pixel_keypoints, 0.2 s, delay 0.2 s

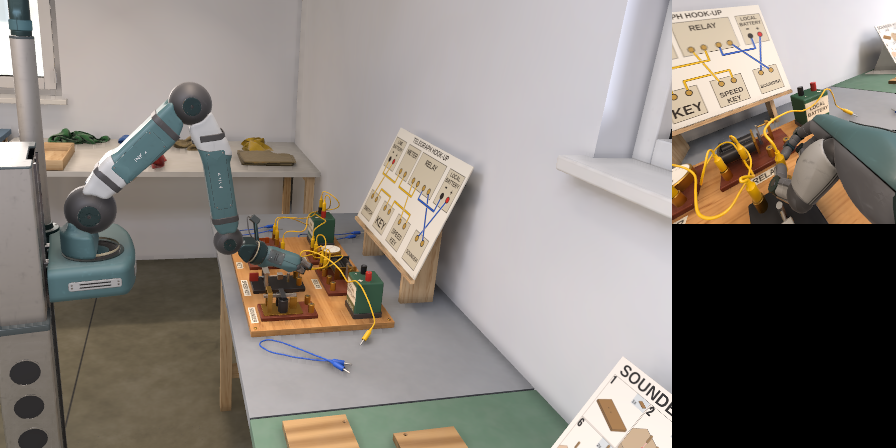R -98 122 1666, 36 34 87, 87 22 -45, 2, tips 18 34 107, 20 56 108, 6 45 62. Base. Camera 755, 7 -94 -33

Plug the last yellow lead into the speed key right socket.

R445548501462566500466567502t502509495i501491494m500500501 B500500500
